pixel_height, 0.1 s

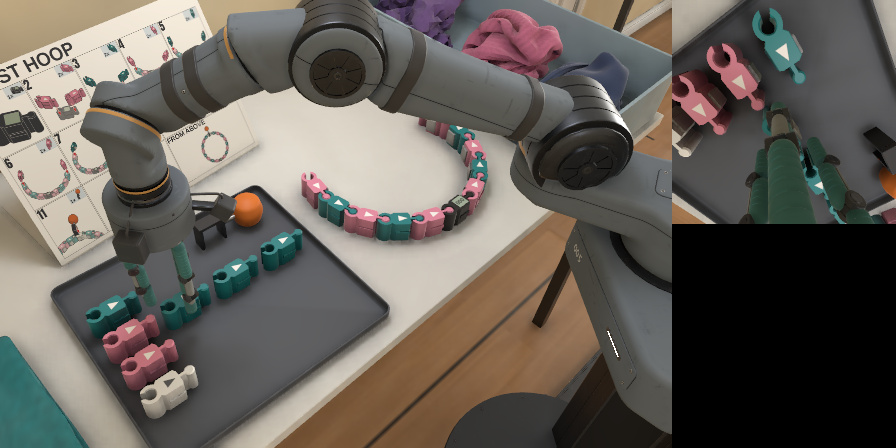R -206 703 524, 1 100 0, -77 1 64, 52. Base. Camera 766, 2 73 68, 100 -3 0

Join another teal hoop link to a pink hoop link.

R173289064500500501500 B500500500
